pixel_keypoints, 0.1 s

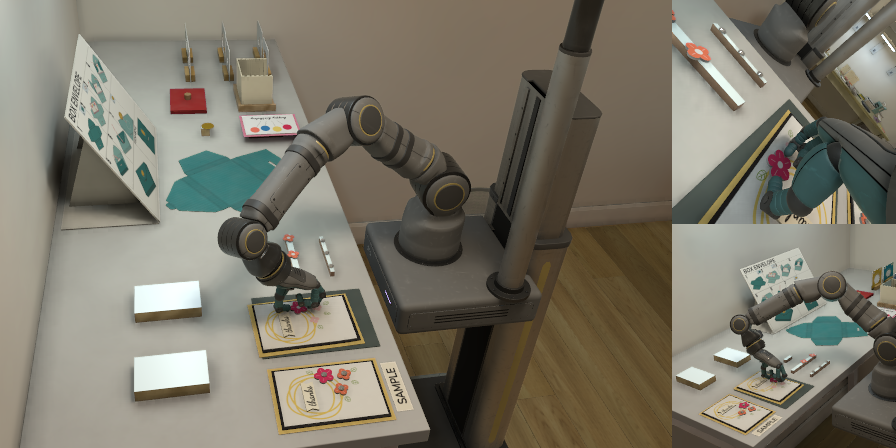R -68 158 1311, -8 81 58, 96 -10 26, 17, tips 13 18 91, 14 59 91, 5 37 59. Base. Camera 900, 7 -81 -58

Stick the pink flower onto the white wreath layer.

R465548498450627497473622498t500499500i500500500m500500500 B500500500
